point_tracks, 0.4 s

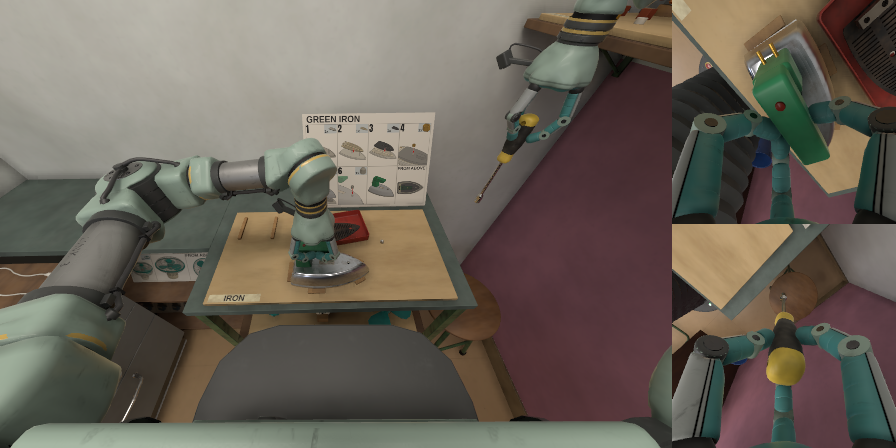R 385 -191 468, 0 67 74, 94 -25 23, 25, tips 0 -19 145, 19 10 146, -18 10 146. L -47 75 534, 0 70 72, 2 -72 70, 19, tips 0 33 134, 7 -7 128, -6 -7 129. Base. Camera 558, 0 -67 -75
0: (562.6, 63.0, 0.379)
1: (511.1, 133.6, 0.463)
2: (527.3, 130.1, 0.474)
3: (0.000, -0.019, 0.145)
4: (0.019, 0.010, 0.146)
5: (-0.018, 0.010, 0.146)
10: (311.8, 218.5, 0.448)
11: (316.0, 248.0, 0.547)
12: (314.8, 261.2, 0.520)
13: (0.000, 0.033, 0.134)
14: (0.007, -0.007, 0.128)
15: (-0.006, -0.007, 0.129)
base: (0.000, 0.000, 0.000)

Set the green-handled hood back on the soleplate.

0: (563.0, 62.7, 0.379)
1: (514.1, 132.9, 0.464)
2: (525.0, 130.5, 0.471)
3: (0.001, 0.003, 0.132)
4: (-0.020, -0.007, 0.116)
5: (0.018, -0.007, 0.119)
10: (312.0, 220.6, 0.452)
11: (315.9, 251.8, 0.546)
12: (315.2, 260.0, 0.529)
13: (0.000, 0.006, 0.117)
14: (0.002, 0.011, 0.118)
15: (-0.001, 0.011, 0.118)
